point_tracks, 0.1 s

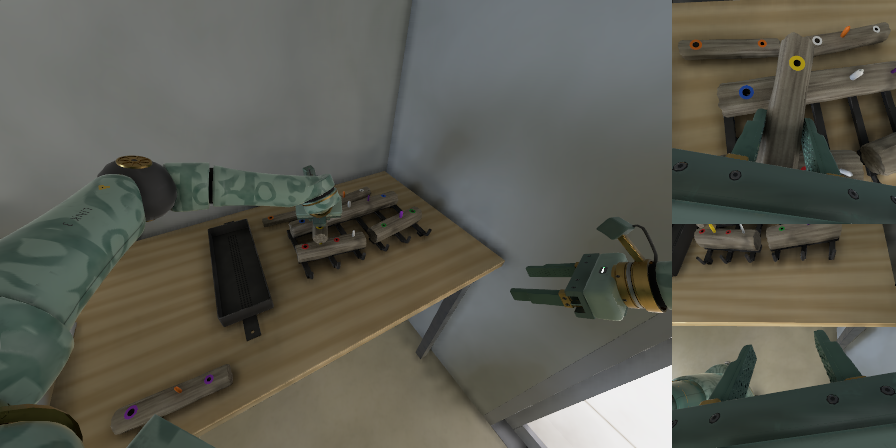R 357 109 455, -46 18 87, 75 -44 49, 66. L -48 -22 706, -5 20 98, 100 -5 6, 39. Base. Head 20 41. Camera 576, 0 -75 -66
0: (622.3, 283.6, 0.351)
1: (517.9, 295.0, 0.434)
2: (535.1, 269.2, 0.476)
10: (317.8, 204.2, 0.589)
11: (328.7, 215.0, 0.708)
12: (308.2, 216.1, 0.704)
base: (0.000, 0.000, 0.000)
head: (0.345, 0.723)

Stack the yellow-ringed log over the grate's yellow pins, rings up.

0: (622.4, 283.7, 0.351)
1: (518.0, 295.1, 0.434)
2: (535.2, 269.3, 0.476)
10: (317.9, 204.5, 0.589)
11: (327.1, 215.3, 0.708)
12: (310.1, 216.2, 0.705)
head: (0.342, 0.723)
